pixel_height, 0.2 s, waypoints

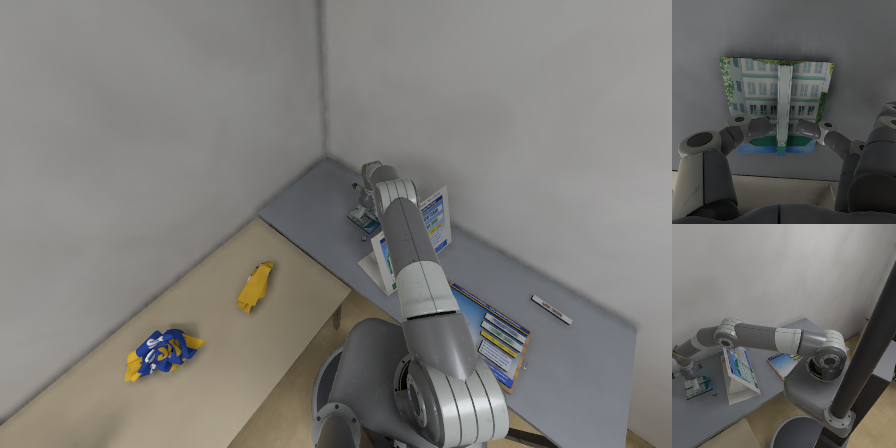R 161 956 710, 4 100 3, 70 -5 71, 30, tips 0 -28 158, 30 124 158, 0 26 160, -30 125 156. Base. Camera 988, 0 83 56, 100 0 0

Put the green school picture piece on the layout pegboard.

R367214015500500500499t500500500i500501499m500500499r500499501 B500500500
